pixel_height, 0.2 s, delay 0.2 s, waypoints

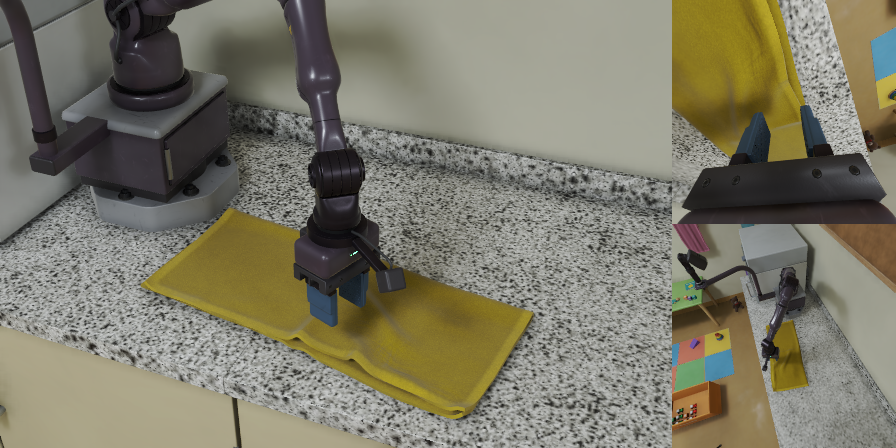R -4 668 826, 0 100 0, -69 0 -72, 40. Camera 750, -1 56 83, 100 1 0

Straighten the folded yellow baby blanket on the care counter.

R220263082500544500500
